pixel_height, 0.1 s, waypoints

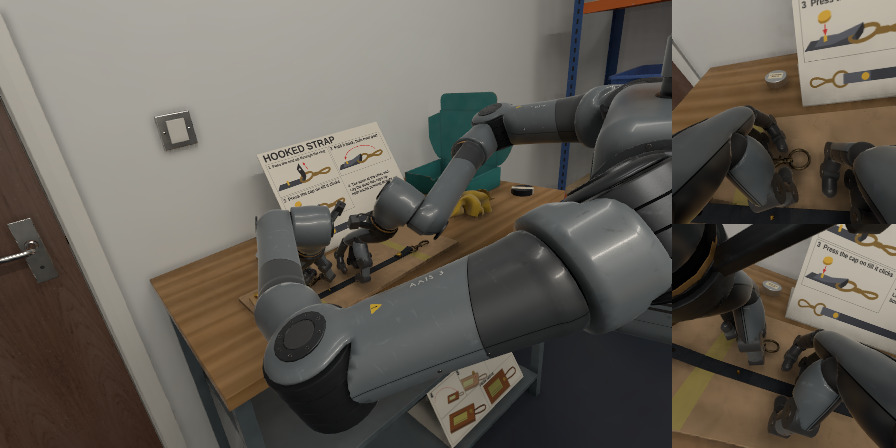R -25 439 724, -24 96 -17, -44 5 89, 19, tips 17 22 108, 26 71 109, 6 43 75, -13 41 66. L -102 442 741, 30 91 28, 83 -11 -54, 10, tips 17 -27 107, 25 -63 109, 6 -44 75, -13 -40 67. Base. Camera 456, -6 39 92, 99 14 0

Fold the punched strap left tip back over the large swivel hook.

R351277013500500500501t500500500i500500500m500500499r500500500 L317279011500501499498t500498500i500502499m500500499r500500499 B500500500
